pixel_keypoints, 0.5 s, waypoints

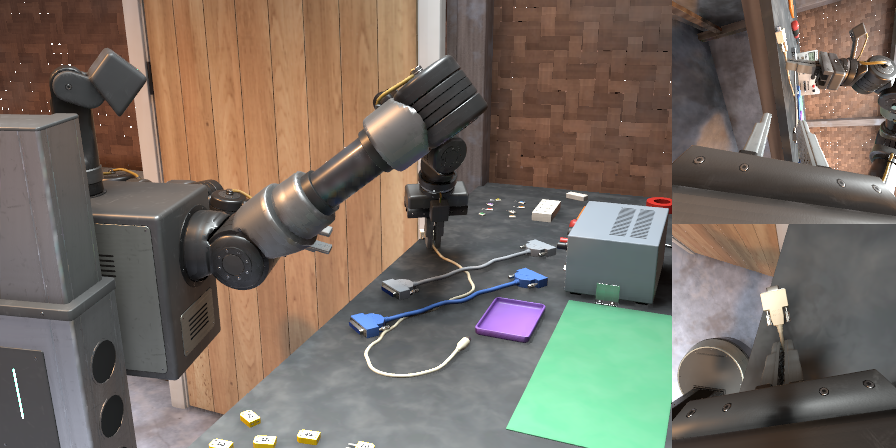R 187 32 1457, 2 80 60, 100 -6 5, 4. L -21 30 1454, 94 26 -24, 2 -72 -69, 36. Camera 523, -4 -95 -32

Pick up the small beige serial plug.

R592462456578545454587541458 L447522494505511495506551483
